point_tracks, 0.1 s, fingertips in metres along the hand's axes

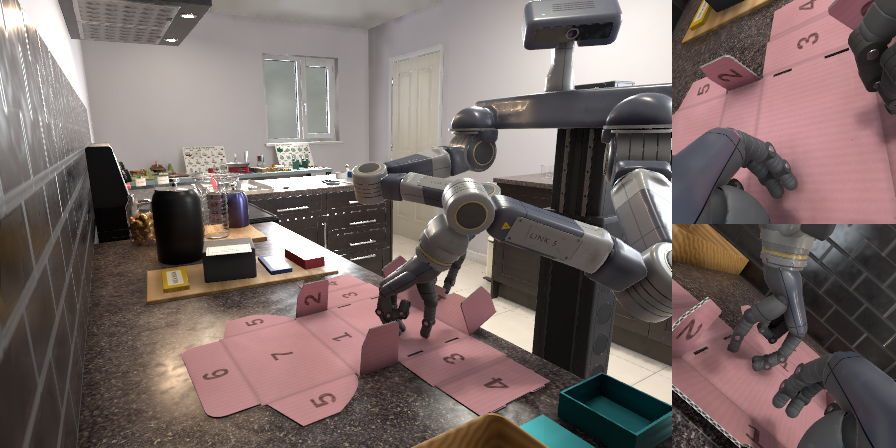R 199 121 833, -30 95 -6, -70 -26 -66, 49, tips 15 11 125, 24 75 126, 7 75 125, -10 40 66, -21 39 60. L 127 176 715, 13 98 15, 85 -3 -53, 30, tips 15 -24 124, 24 -69 125, 7 -70 125, -10 -40 66, -22 -39 60. Base. Camera 350, -2 -98 -22
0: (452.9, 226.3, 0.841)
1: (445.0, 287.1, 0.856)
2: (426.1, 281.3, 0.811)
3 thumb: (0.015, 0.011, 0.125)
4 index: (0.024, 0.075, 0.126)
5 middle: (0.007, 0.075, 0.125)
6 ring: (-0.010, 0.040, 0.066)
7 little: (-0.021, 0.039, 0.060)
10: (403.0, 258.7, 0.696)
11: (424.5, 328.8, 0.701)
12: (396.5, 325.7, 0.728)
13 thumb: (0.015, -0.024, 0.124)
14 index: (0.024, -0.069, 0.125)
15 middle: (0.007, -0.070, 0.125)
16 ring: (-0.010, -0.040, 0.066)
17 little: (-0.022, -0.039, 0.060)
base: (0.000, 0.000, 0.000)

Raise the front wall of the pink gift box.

0: (441.1, 218.4, 0.817)
1: (434.7, 279.8, 0.836)
2: (418.2, 277.5, 0.802)
3 thumb: (0.015, 0.023, 0.124)
4 index: (0.024, 0.075, 0.125)
6 ring: (-0.010, 0.041, 0.066)
7 little: (-0.021, 0.038, 0.060)
10: (402.7, 262.8, 0.698)
11: (426.7, 332.6, 0.701)
12: (396.4, 329.6, 0.731)
14 index: (0.025, -0.074, 0.126)
15 middle: (0.007, -0.072, 0.126)
17 little: (-0.021, -0.039, 0.059)
